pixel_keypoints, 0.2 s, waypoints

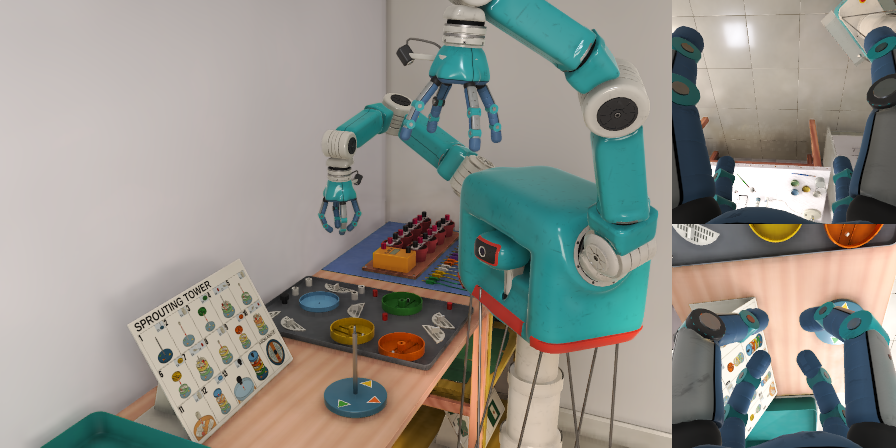R 10 8 1773, 1 95 32, 21 31 -93, 34, tips 0 -24 123, 24 0 123, 0 24 123, -24 0 123. L 171 -132 1028, -7 96 28, -28 -29 91, 126, tips 0 73 123, 73 0 123, 0 -73 123, -73 0 123. Base. Camera 916, -2 -95 -31

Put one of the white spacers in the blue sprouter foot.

R505450528503511525506520529t500500500i500500500m500500500r500500500 L624240500 B500500500
